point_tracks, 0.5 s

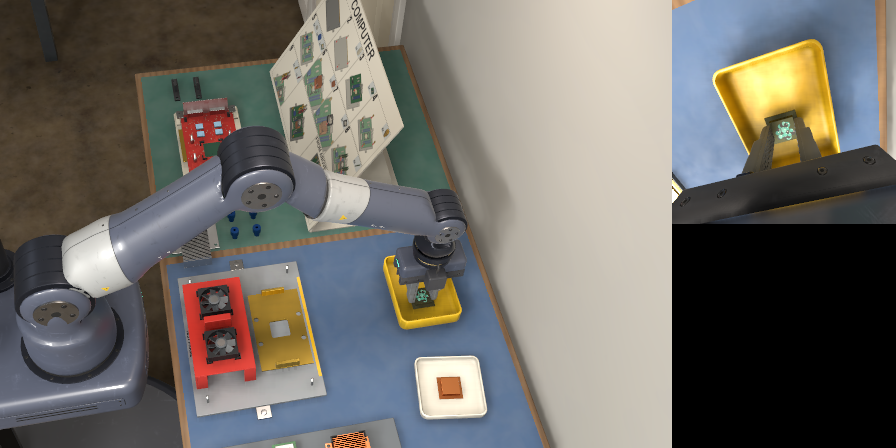R 151 121 1694, -6 60 80, 98 -13 17, 29. Base. Camera 2269, 6 -59 -80
0: (431.0, 252.9, 1.598)
1: (407.9, 294.1, 1.690)
2: (434.7, 290.1, 1.698)
base: (0.000, 0.000, 0.000)

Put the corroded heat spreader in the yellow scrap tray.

0: (430.5, 254.6, 1.601)
1: (410.3, 295.2, 1.694)
2: (431.6, 292.0, 1.701)
